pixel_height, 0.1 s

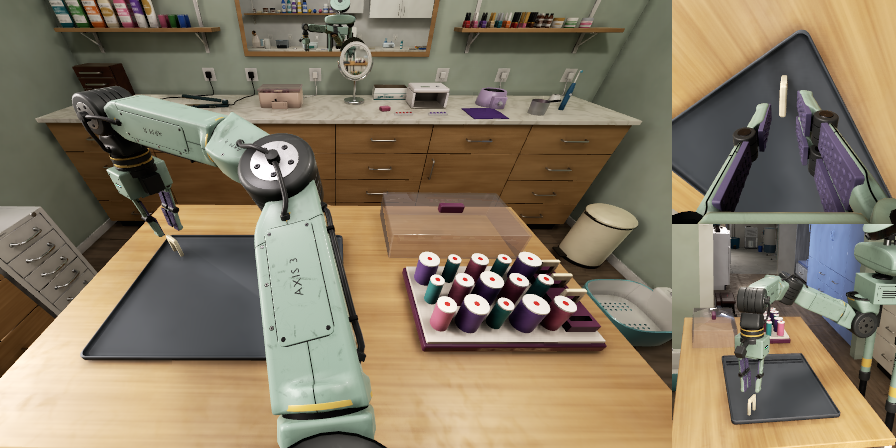R -388 376 466, -1 100 -2, 54 2 84, 24. Base. Camera 473, 0 63 78, 100 0 0

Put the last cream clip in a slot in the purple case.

R163223097502503500500 B500500500
